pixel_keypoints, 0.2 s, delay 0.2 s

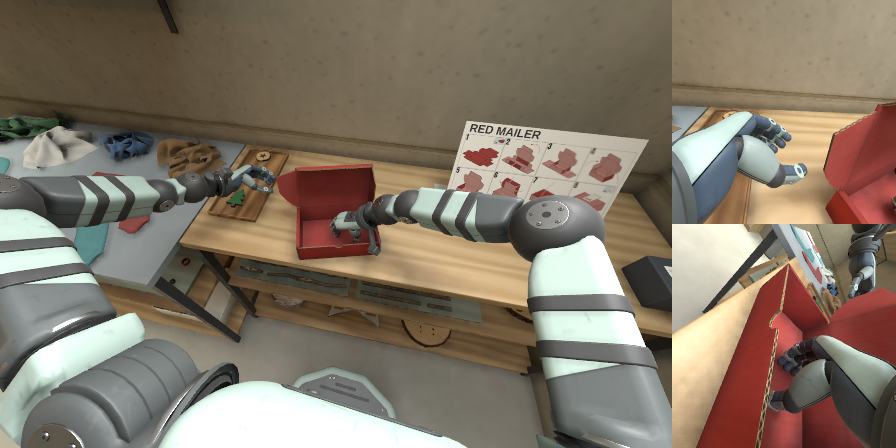R 29 37 723, 3 50 87, -93 -29 21, 39, tips 12 13 104, 18 63 105, 3 66 105, -10 66 102. L -187 -114 700, 82 30 49, 6 80 -60, 35, tips 13 -15 104, 18 -63 105, 3 -63 105, -11 -64 102. Base. Head 14 53. Camera 1394, 0 -60 -80

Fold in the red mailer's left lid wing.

R509490517520527512500517516t501500500i500505501m500500500r500500500 L396411511438445514439428506t500500500i500500500m500500500r500500500 B500500500 E500500
